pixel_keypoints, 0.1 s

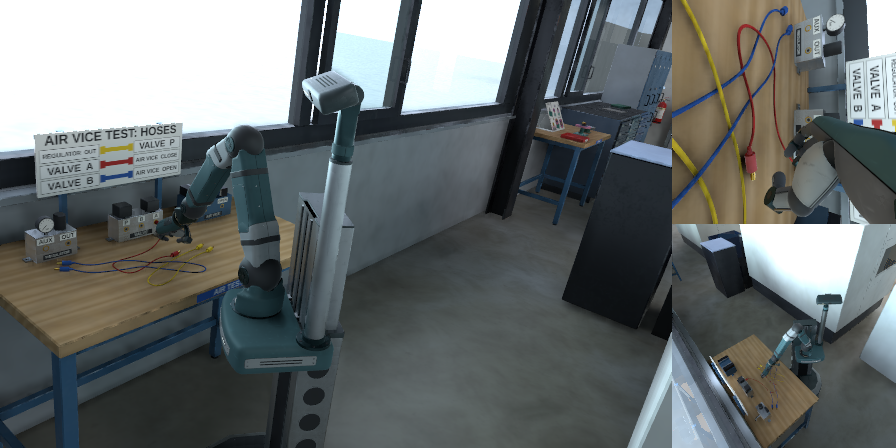R -549 59 1865, 1 54 84, -99 -12 8, 15, tips 17 26 106, 17 68 107, 6 43 74. Base. Camera 861, 15 -92 -36

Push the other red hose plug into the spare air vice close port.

R331499498344529497334526498t500500500i500501500m500500500 B500500500
